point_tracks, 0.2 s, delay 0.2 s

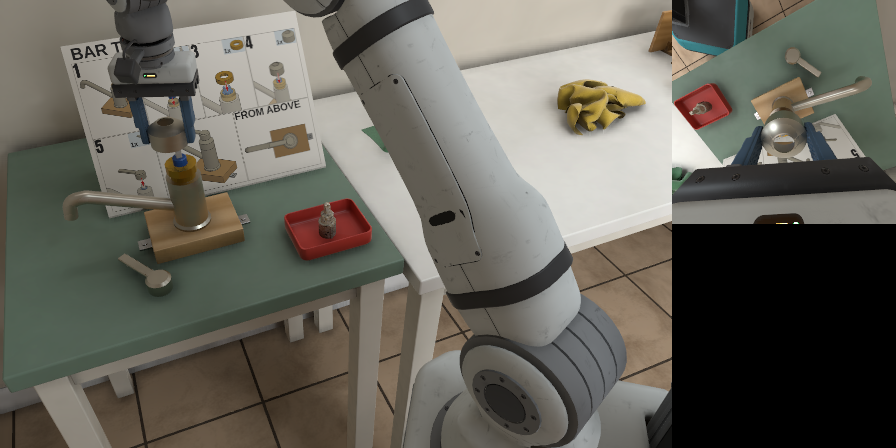R -252 -135 882, 0 76 65, -100 3 -3, 55. Base. Camera 687, 0 -76 -65
0: (150.3, 57.3, 0.803)
1: (192.3, 132.1, 0.883)
2: (141.8, 133.4, 0.881)
base: (0.000, 0.000, 0.000)

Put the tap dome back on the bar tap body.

0: (156.3, 59.8, 0.823)
1: (192.9, 132.2, 0.903)
2: (151.5, 134.0, 0.900)
